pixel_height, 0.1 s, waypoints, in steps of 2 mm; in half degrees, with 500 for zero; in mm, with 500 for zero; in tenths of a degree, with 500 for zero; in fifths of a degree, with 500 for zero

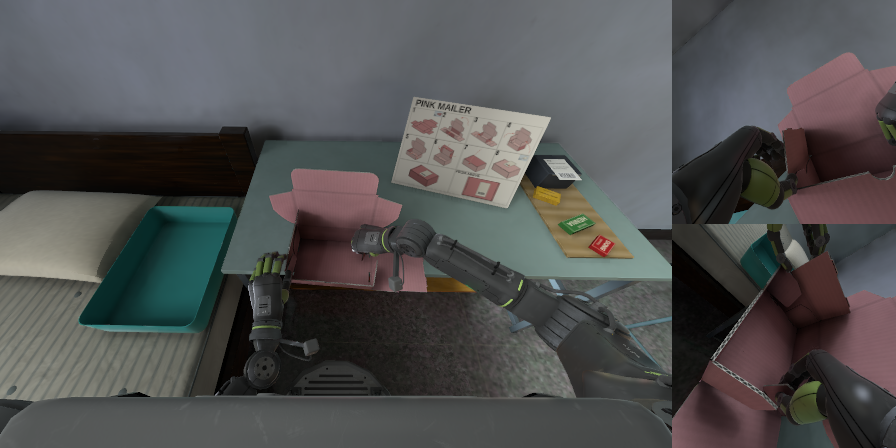R 90 613 366, 13 93 33, -96 3 29, 0, tips 16 45 121, 20 57 125, 4 56 125, -13 53 122, -28 55 109. L -131 559 280, 11 52 85, 20 82 -53, 31, tips 19 -34 122, 20 -79 125, 4 -82 125, -13 -90 121, -28 -92 108. Base. Head 0 53. Camera 1433, 0 79 61, 100 0 0

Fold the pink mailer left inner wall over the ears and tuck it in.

R365250410500500500500t501526485i499474486m500496498r500498499l500501500 L284269436500500501527t496522503i501493500m500494500r500500500l500500500 B500500500 E502499
